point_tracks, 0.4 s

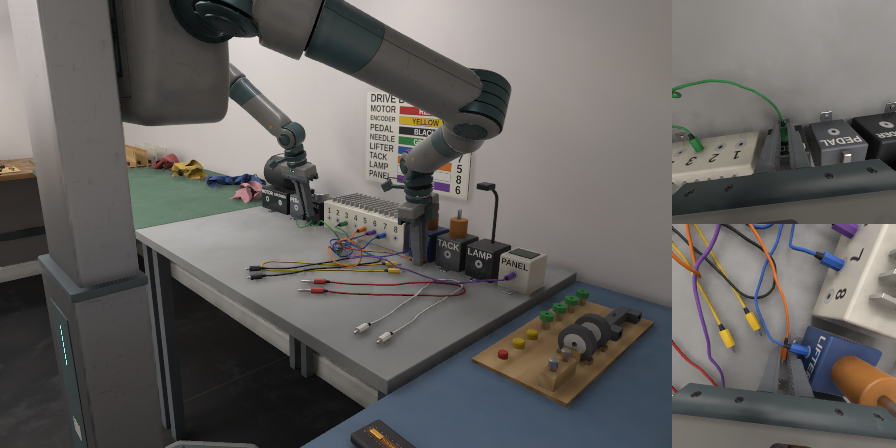R 219 92 1274, 9 92 38, 62 -35 70, 13. L -92 -41 1610, 17 89 42, -66 -21 72, 13. Base. Camera 460, 0 -96 -28
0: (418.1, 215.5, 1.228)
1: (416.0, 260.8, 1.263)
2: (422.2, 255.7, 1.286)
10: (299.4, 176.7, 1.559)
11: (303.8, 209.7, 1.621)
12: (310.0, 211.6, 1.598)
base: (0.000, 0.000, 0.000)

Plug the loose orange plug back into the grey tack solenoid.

0: (419.5, 214.6, 1.222)
1: (417.9, 259.6, 1.258)
2: (421.4, 256.6, 1.273)
10: (299.8, 176.7, 1.559)
11: (305.5, 210.0, 1.618)
12: (309.3, 211.2, 1.603)
